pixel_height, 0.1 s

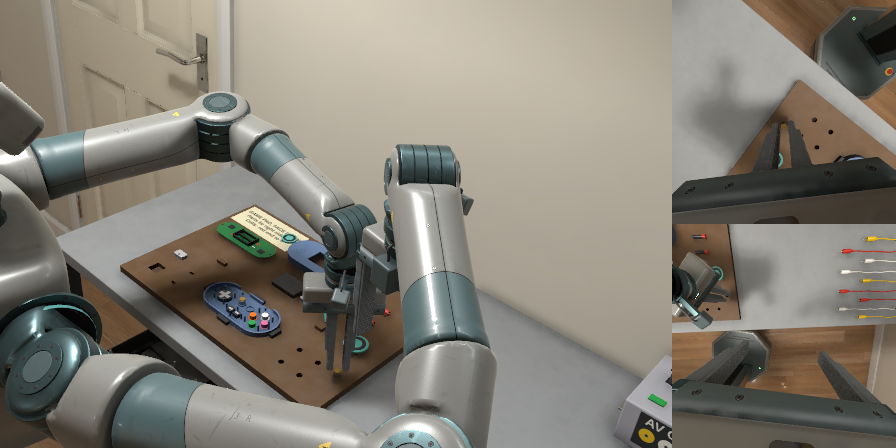R 120 667 746, 0 100 0, 59 0 -81, 128. L 61 894 978, 0 100 0, -100 0 -3, 16. Base. Camera 945, 3 54 84, 100 -6 0

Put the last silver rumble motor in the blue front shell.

R395354278500500500500 L337362047500500500505 B500500500
